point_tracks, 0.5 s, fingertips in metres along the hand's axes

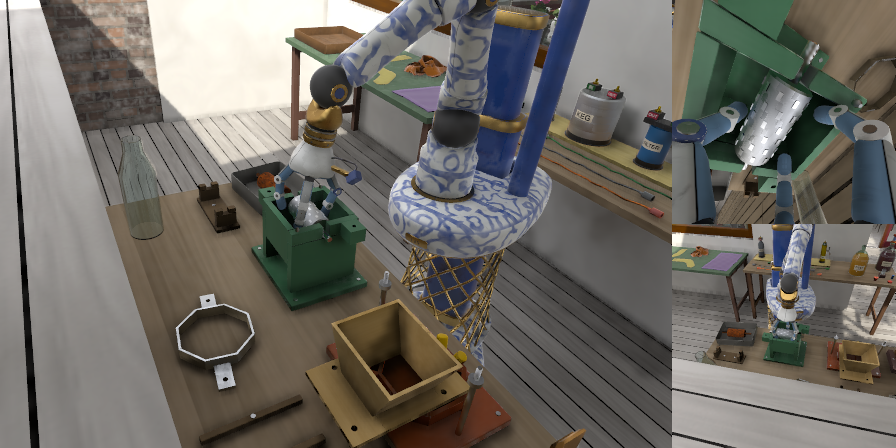R -69 -24 970, -24 86 46, -85 4 -52, 79, tips 0 -53 147, 39 23 146, -38 23 147. Camera 663, 6 -83 -55
0: (313.6, 155.2, 0.915)
1: (322.0, 210.3, 0.996)
2: (277.3, 211.8, 0.944)
3 thumb: (0.000, -0.053, 0.147)
4 index: (0.039, 0.023, 0.146)
5 middle: (-0.038, 0.023, 0.147)

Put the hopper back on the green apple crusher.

0: (329.9, 136.3, 0.860)
1: (329.0, 196.8, 0.932)
2: (296.9, 196.5, 0.895)
3 thumb: (0.000, -0.036, 0.147)
4 index: (0.025, 0.014, 0.147)
5 middle: (-0.024, 0.014, 0.147)
